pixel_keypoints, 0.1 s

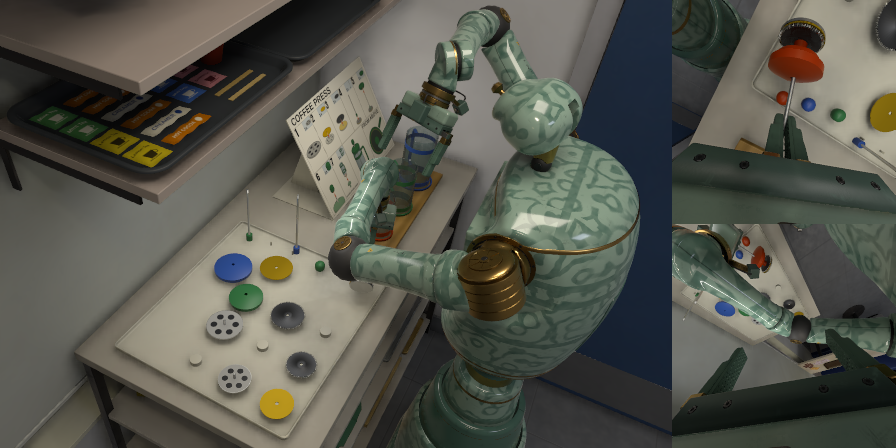R 142 -138 1240, -42 85 31, 69 52 -50, 110. L 80 58 1549, -12 85 51, -99 -16 4, 4. Base. Camera 1165, 6 -75 -66

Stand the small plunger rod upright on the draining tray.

R595318500545377500592421500 L534472477524526488531527488 B500500500
